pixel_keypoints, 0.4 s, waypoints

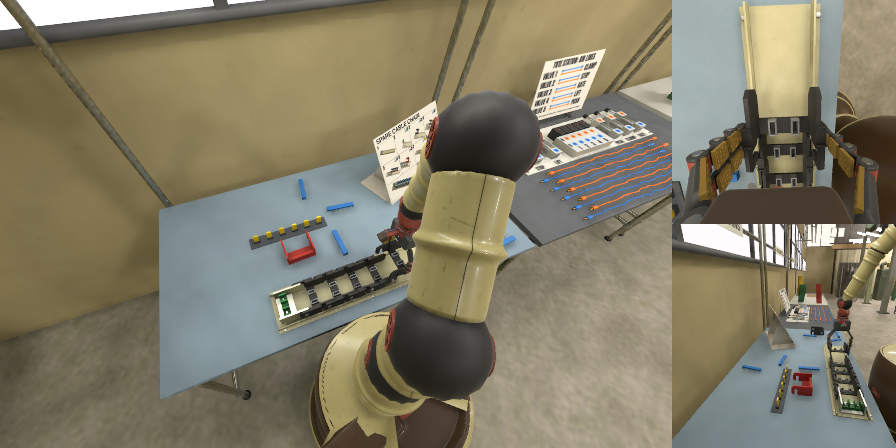R 211 114 930, 0 59 81, 37 75 -55, 109. Base. Camera 1732, 0 -59 -81

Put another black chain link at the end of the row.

R566521506550529502568570508 B500500500
